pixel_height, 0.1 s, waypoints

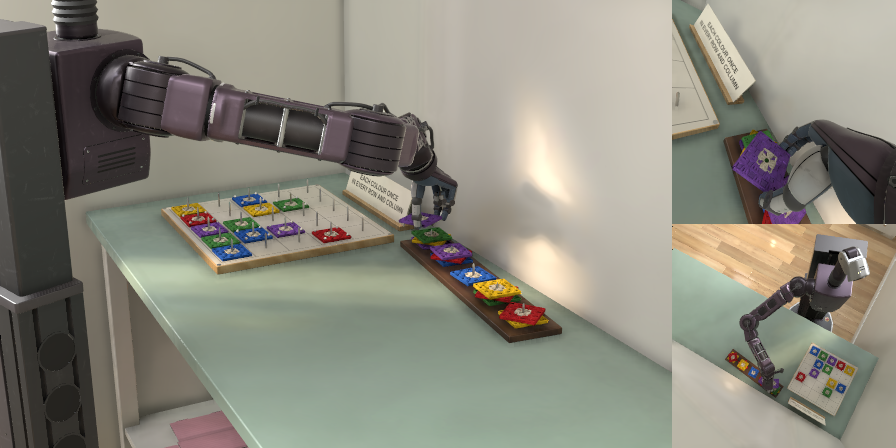R 159 637 1778, 0 100 0, 64 0 76, 55, tips 13 5 104, 20 72 105, 5 73 105, -8 35 49, -18 34 45. Base. Camera 717, 0 34 94, 100 1 0

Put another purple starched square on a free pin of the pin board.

R385207078500539500485t500506500i500497500m500498500r500500500l500500500 B500500500
